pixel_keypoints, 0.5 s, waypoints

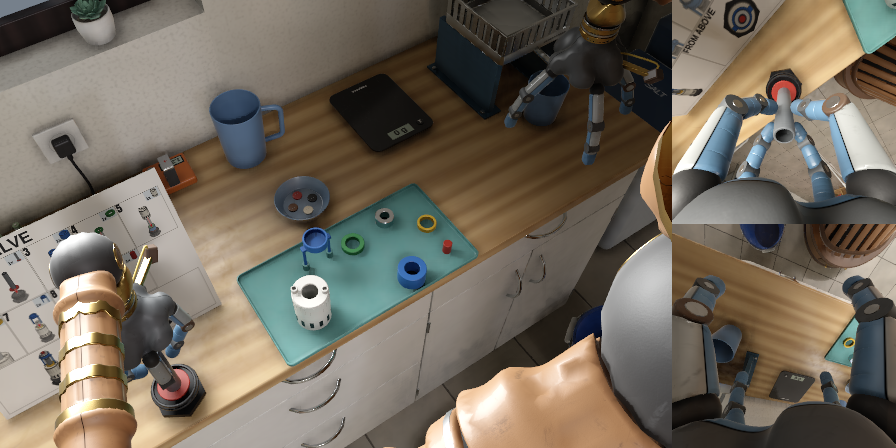R 438 -209 1149, 5 58 81, -99 12 -3, 195, tips 0 -110 179, 109 0 179, 0 109 179, -109 0 179. L -285 215 964, 5 58 81, 80 -51 31, 33, tips 0 27 178, 26 0 178, 0 -26 178, -26 0 178. Camera 1050, -5 -58 -81

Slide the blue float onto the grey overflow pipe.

R748258500t500500500m500500500 L293623460346653471290705456t500520501i521500501m500479501r479500501
